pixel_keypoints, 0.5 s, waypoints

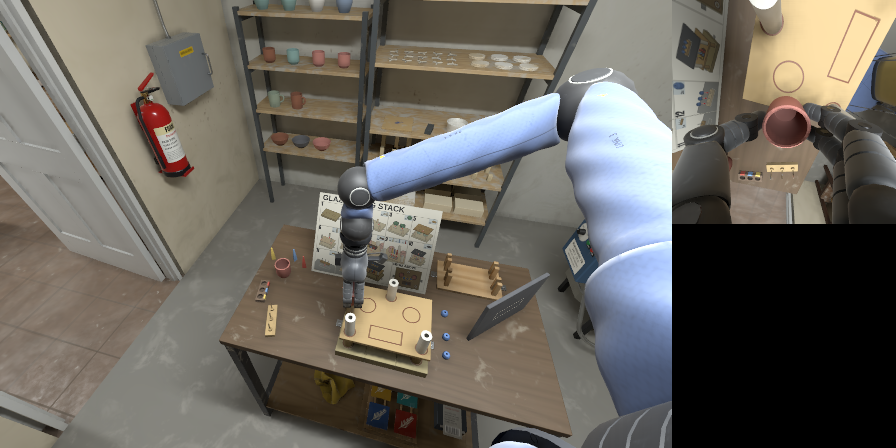R 47 194 869, 0 73 68, -3 68 -73, 42, tips 0 -32 176, 15 32 178, -15 32 178. Base. Camera 907, 0 -73 -68

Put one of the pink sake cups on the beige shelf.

R534564507530593500531613512t500518494i500485496m500484496 B500500500
